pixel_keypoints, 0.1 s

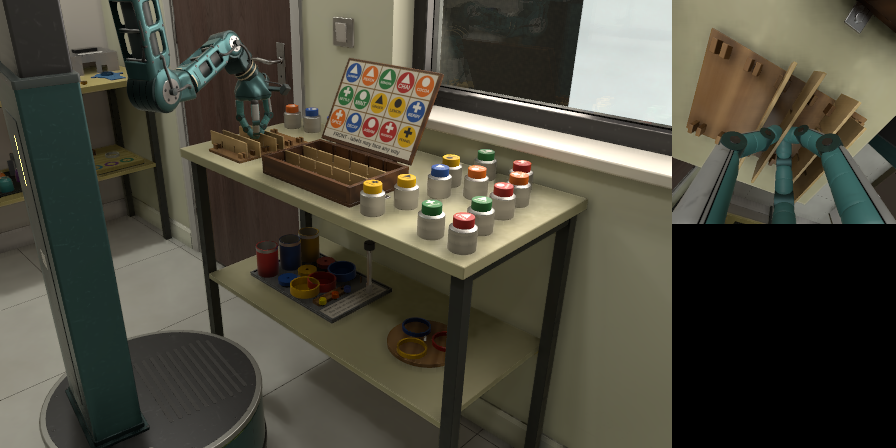R -211 -239 1632, 2 91 42, -74 29 -60, 0, tips 0 -11 152, 6 3 151, -6 3 152. Base. Camera 498, -1 -91 -42

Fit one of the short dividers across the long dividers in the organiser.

R416293499425359503412363495t500525485i475486479m525484479
